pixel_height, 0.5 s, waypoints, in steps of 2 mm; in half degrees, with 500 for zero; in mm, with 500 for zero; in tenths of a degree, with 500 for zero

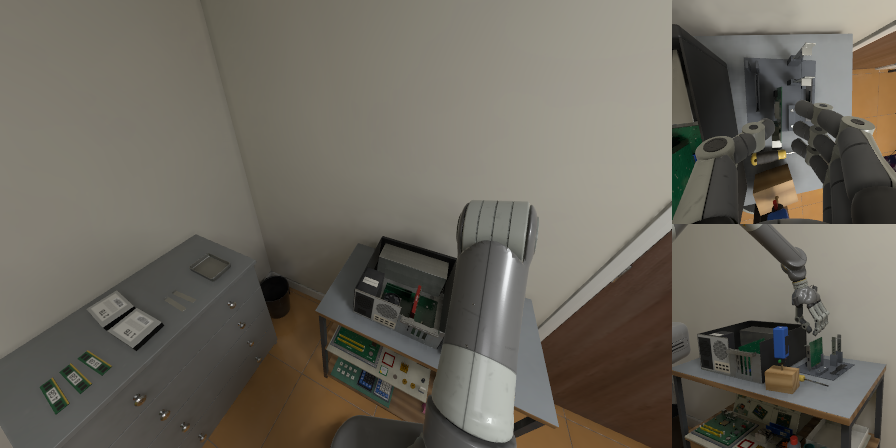R 581 717 542, 26 96 12, 81 -15 -57, 24, tips 0 -25 176, 30 22 178, 0 23 178, -30 23 178. Base. Camera 1701, 0 61 80, 100 0 0

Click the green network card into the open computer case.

R482290469478500518501t500500499i500500500m500500500r500500499 B500500500
